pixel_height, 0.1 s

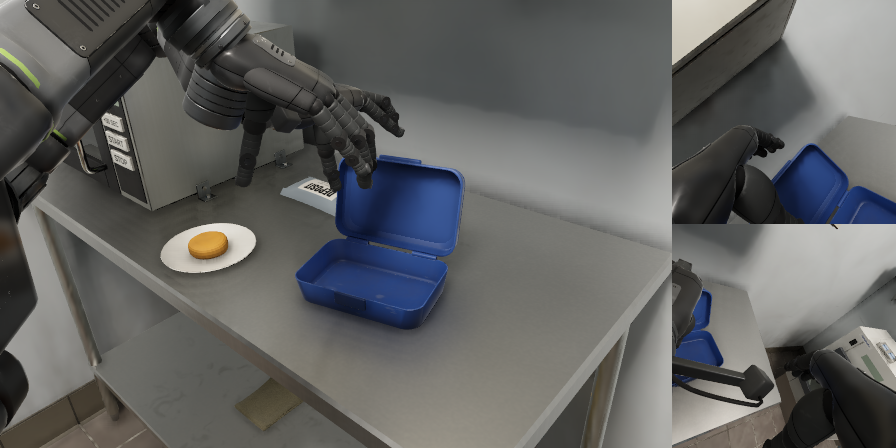R -47 220 514, 0 100 0, 100 0 1, 96, tips 15 -12 123, 21 106 124, 4 106 125, -13 107 122, -28 104 102. L 22 289 719, 40 88 25, -75 47 -46, 96, tips 15 12 123, 21 -103 125, 4 -106 126, -13 -107 122, -28 -104 102. Camera 522, -3 48 88, 100 6 0

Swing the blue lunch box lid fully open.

done
